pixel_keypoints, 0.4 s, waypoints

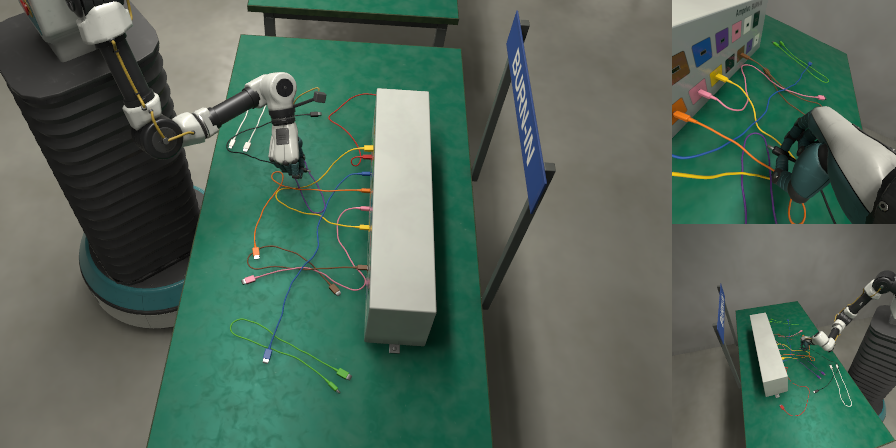R -89 -132 1624, 25 58 77, -12 81 -57, 1, tips 18 34 107, 19 54 109, 6 46 62, -10 43 56, -22 42 51. Base. Camera 1344, 3 -57 -82

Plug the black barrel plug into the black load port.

R450374500465418499464424502t501510493i504484489m500500500r500500499l501500499 B478455523
